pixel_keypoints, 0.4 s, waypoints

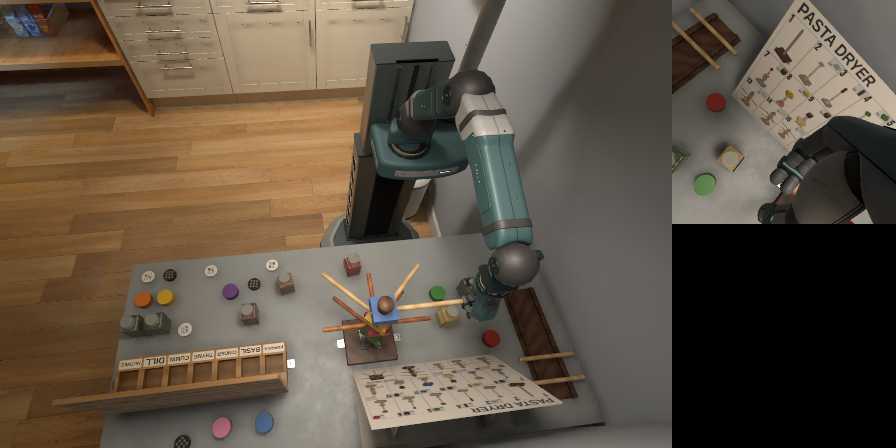R 309 158 841, -11 -11 99, 8 99 12, 19, tips 15 30 124, 21 64 125, 6 64 125. Base. Camera 1115, 3 -51 -86

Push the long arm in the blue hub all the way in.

R645629498619591498620612498t500500500i500499500m499499500 B500500500
